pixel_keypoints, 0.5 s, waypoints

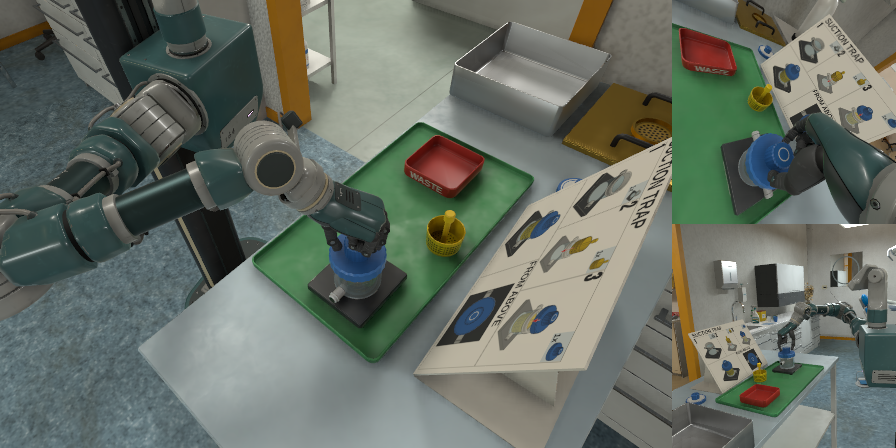R 33 30 670, 4 63 77, 100 -4 -2, 29, tips 16 17 124, 15 77 126, 7 44 67, -10 41 59, -21 39 54. Camera 662, -4 -63 -77

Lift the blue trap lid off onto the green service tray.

R520446501511511520530542483t499499500i500500500m500499507r500500505l500500504
